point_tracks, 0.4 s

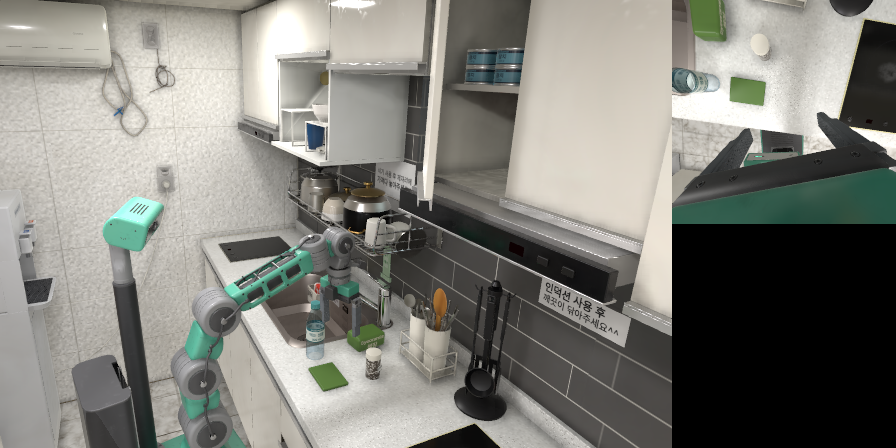R 14 296 1391, 3 95 32, 73 20 -65, 110. Camera 987, 2 -95 -30
0: (338.6, 286.8, 1.352)
1: (323.8, 316.3, 1.434)
2: (356.4, 331.4, 1.349)

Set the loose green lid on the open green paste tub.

0: (333.4, 296.1, 1.394)
1: (318.0, 326.3, 1.467)
2: (356.3, 334.5, 1.411)
